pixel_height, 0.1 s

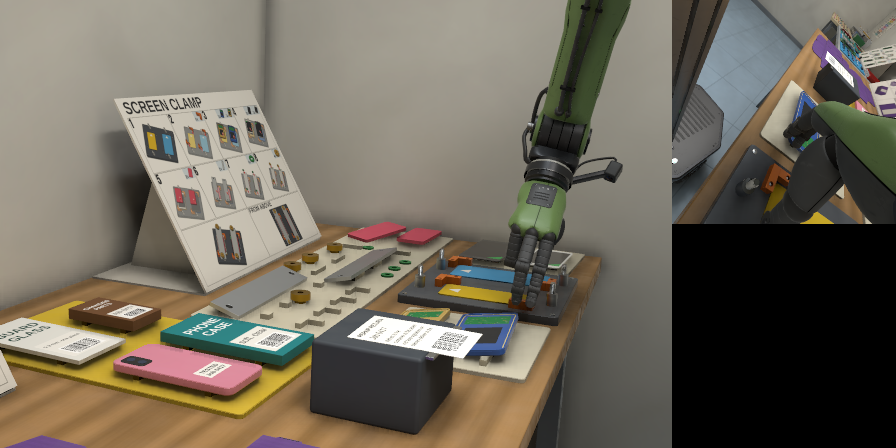R 276 302 1101, -10 99 5, -37 0 -93, 96, tips 15 -12 123, 23 106 124, 5 101 125, -10 40 66. Base. Camera 345, 1 20 98, 100 -4 0

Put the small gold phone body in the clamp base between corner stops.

R531285043500500500500t500500500i500500500m502505500r500500500 B500500500
